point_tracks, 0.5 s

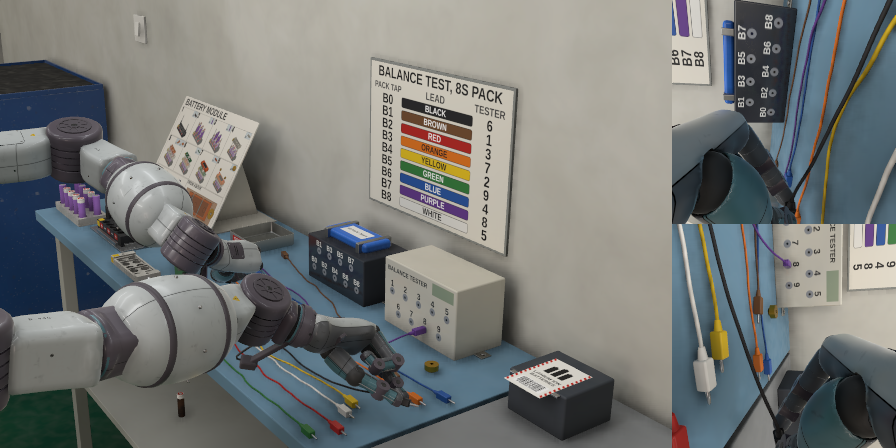R 90 259 1407, 67 71 -21, 59 -34 73, 0, tips 14 45 153, 26 69 156, 9 56 78. L -221 109 1895, -31 35 88, -89 22 -40, 0, tips 18 -46 153, 25 -72 156, 9 -56 79. Base. Camera 763, 0 -95 -32
0: (341.3, 333.9, 1.431)
1: (390.2, 394.9, 1.399)
2: (397.3, 388.7, 1.414)
3: (0.014, 0.045, 0.153)
4: (0.026, 0.069, 0.156)
5: (0.009, 0.056, 0.078)
10: (240.4, 257.4, 1.789)
11: (223.1, 277.0, 1.891)
12: (232.2, 274.6, 1.899)
13: (0.018, -0.046, 0.153)
14: (0.025, -0.072, 0.156)
15: (0.009, -0.056, 0.079)
base: (0.000, 0.000, 0.000)

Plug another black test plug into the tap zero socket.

0: (340.5, 324.0, 1.428)
1: (389.8, 384.8, 1.397)
2: (396.8, 378.6, 1.411)
3: (0.019, 0.056, 0.150)
4: (0.027, 0.057, 0.152)
10: (240.3, 249.2, 1.783)
11: (223.4, 269.2, 1.886)
12: (232.5, 266.9, 1.893)
13: (0.022, -0.058, 0.150)
14: (0.026, -0.060, 0.152)
